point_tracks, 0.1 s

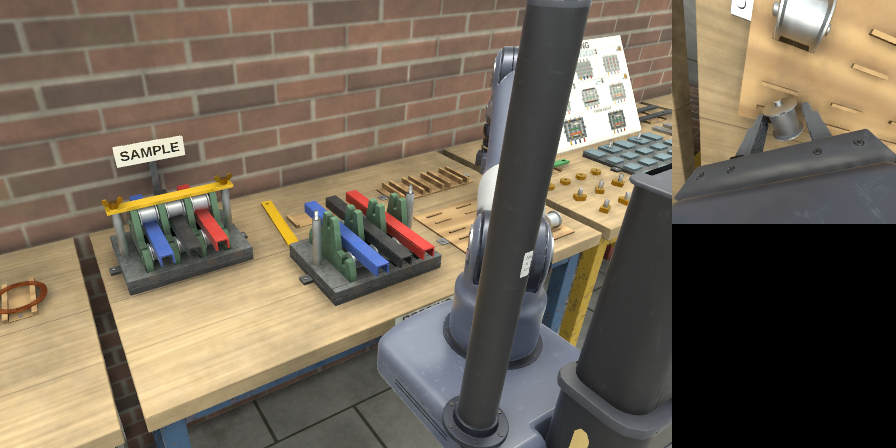R 417 -86 1382, 0 87 50, -43 45 -78, 51. Base. Camera 633, 0 -87 -50
0: (494.3, 150.3, 1.323)
1: (490.0, 186.5, 1.410)
2: (485.0, 196.9, 1.354)
base: (0.000, 0.000, 0.000)

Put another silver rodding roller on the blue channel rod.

0: (494.3, 150.3, 1.323)
1: (488.7, 189.3, 1.394)
2: (486.5, 193.8, 1.370)
